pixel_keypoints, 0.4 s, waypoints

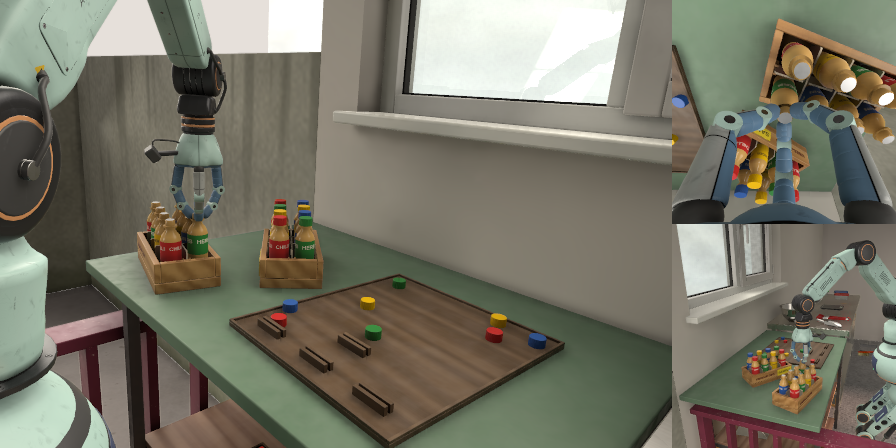R -262 -23 957, -7 96 26, -28 -27 92, 12, tips 0 -13 146, 14 8 146, -11 6 146. Base. Camera 382, 6 -96 -26

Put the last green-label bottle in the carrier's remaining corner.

R362396503363492509362488497t500498500i501500500m500500500 B499500500
